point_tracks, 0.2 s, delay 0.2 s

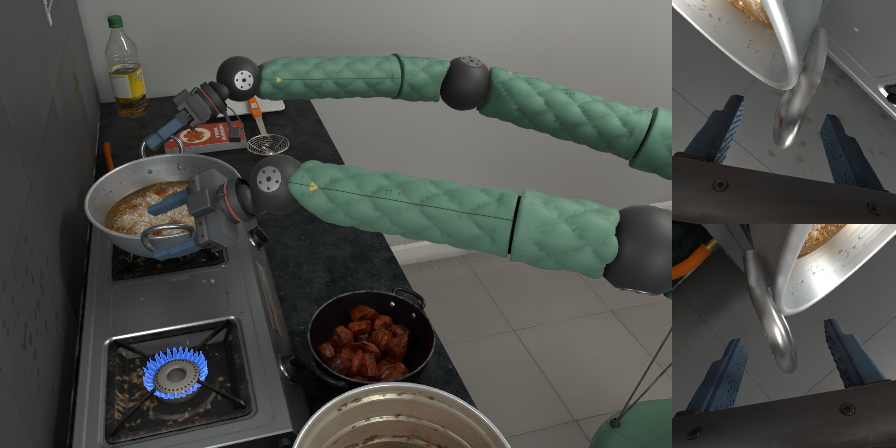R -352 -157 1203, -77 62 -13, 23 8 -97, 66. L -273 12 966, -91 34 23, 23 89 -39, 66. Camera 704, 0 -81 -59
0: (202.6, 104.7, 1.219)
1: (154.1, 142.8, 1.245)
2: (151.8, 140.8, 1.161)
10: (226.7, 203.9, 0.938)
11: (162.7, 255.9, 0.950)
12: (156.0, 206.0, 0.983)

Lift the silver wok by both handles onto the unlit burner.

0: (205.6, 102.6, 1.220)
1: (157.1, 140.8, 1.246)
2: (155.0, 138.6, 1.162)
10: (230.7, 202.5, 0.937)
11: (166.6, 254.5, 0.949)
12: (159.8, 204.6, 0.982)
